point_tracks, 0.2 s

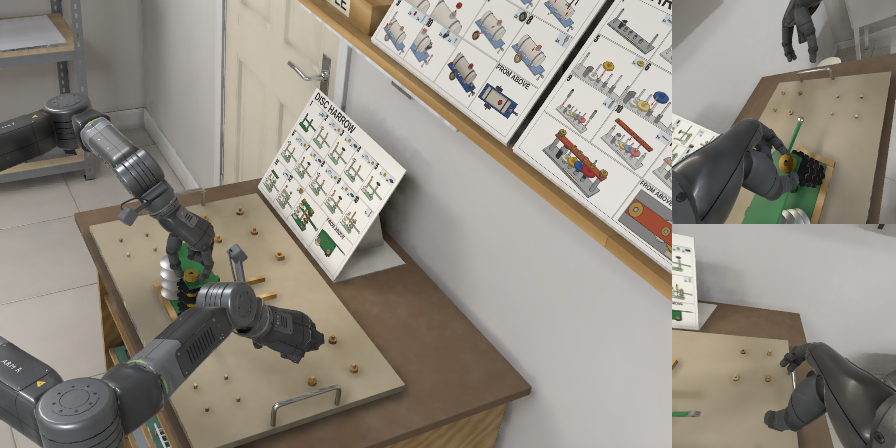R -92 207 1447, -14 50 85, 99 0 16, 69, tips 15 5 124, 24 89 125, 6 89 125, -10 41 66, -21 39 60. L -277 95 1594, -10 82 56, -98 -19 11, 17, tips 16 -24 124, 15 -68 125, 7 -44 64, -10 -42 57, -22 -41 52. Base. Camera 1157, 9 -82 -56
0: (289.0, 313.5, 1.344)
1: (256.9, 342.2, 1.439)
2: (307.7, 341.2, 1.454)
3: (0.015, 0.005, 0.124)
4: (0.024, 0.089, 0.125)
5: (0.006, 0.089, 0.125)
6: (-0.010, 0.041, 0.066)
7: (-0.021, 0.039, 0.060)
10: (190.6, 221.3, 1.527)
11: (181.4, 270.7, 1.596)
12: (200.0, 274.5, 1.592)
13: (0.016, -0.024, 0.124)
14: (0.015, -0.068, 0.125)
15: (0.007, -0.044, 0.064)
16: (-0.010, -0.042, 0.057)
17: (-0.022, -0.041, 0.052)
base: (0.000, 0.000, 0.000)

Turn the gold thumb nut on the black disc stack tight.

0: (289.0, 313.4, 1.345)
1: (256.7, 342.2, 1.440)
2: (307.9, 341.2, 1.454)
3: (0.015, 0.004, 0.124)
5: (0.006, 0.088, 0.125)
7: (-0.021, 0.039, 0.059)
10: (190.9, 221.4, 1.527)
11: (180.8, 273.6, 1.589)
12: (201.2, 271.9, 1.599)
13: (0.015, -0.023, 0.124)
14: (0.015, -0.070, 0.125)
15: (0.006, -0.044, 0.070)
16: (-0.010, -0.040, 0.062)
17: (-0.022, -0.039, 0.056)
